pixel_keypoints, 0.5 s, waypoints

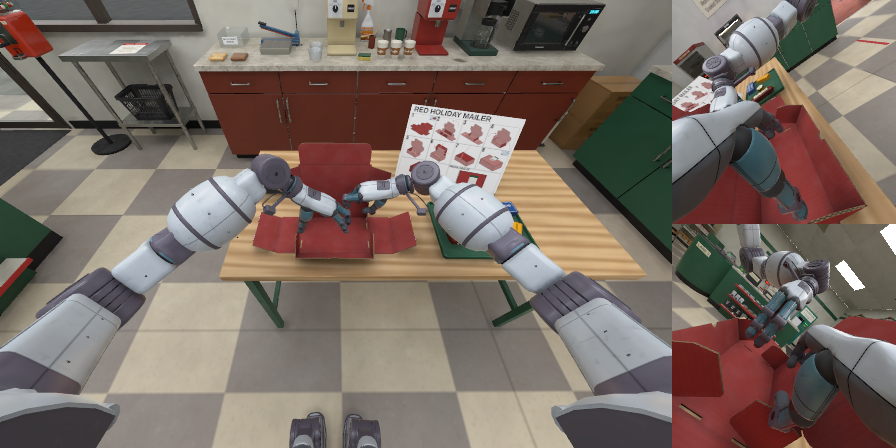R 67 -54 824, -47 41 78, -88 -22 -41, 28, tips 25 25 133, 24 92 135, 8 54 93. L -41 13 752, 3 61 79, -100 5 1, 119, tips 22 14 152, 30 -130 153, 6 -131 155. Base. Head 0 52. Camera 714, 0 -62 -79

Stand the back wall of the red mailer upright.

R538452510525480510511474505t499496501i500500501m500500500 L449470434441511456485497445t499500500i500500500m500501500
